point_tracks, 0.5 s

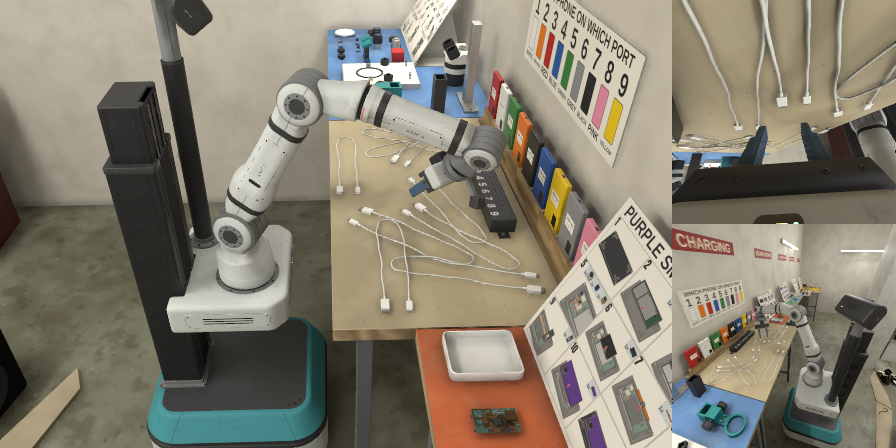R 198 -83 1321, -40 28 87, -81 34 -48, 46. Base. Camera 772, -1 -81 -59
0: (453.4, 167.0, 1.217)
1: (433.4, 181.8, 1.337)
2: (412.0, 190.9, 1.306)
base: (0.000, 0.000, 0.000)

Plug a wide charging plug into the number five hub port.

0: (452.5, 175.3, 1.227)
1: (429.5, 190.3, 1.342)
2: (415.5, 196.3, 1.322)
